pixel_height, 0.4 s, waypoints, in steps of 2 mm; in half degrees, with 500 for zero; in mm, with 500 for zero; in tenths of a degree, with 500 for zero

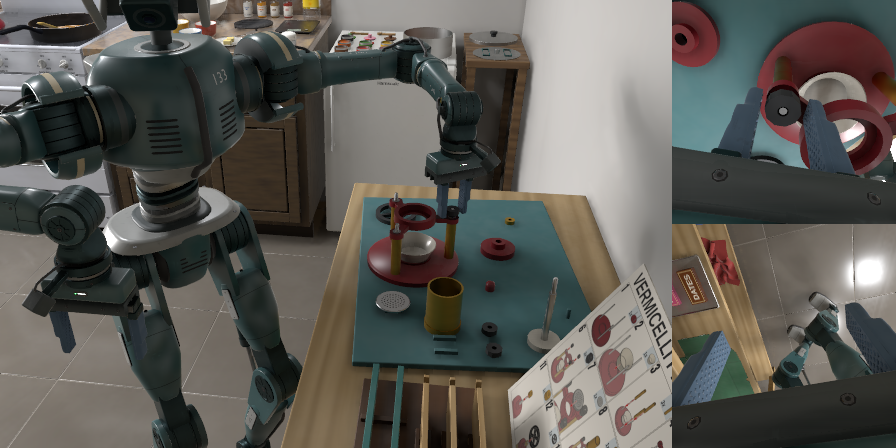R -333 594 690, -1 100 -1, -99 -1 13, 96. L 224 618 1118, 0 100 0, -93 0 -37, 35. Base. Camera 1608, -1 50 86, 100 1 0

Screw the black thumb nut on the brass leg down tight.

R103345507501500500500 L451207495500406500500 B500500500
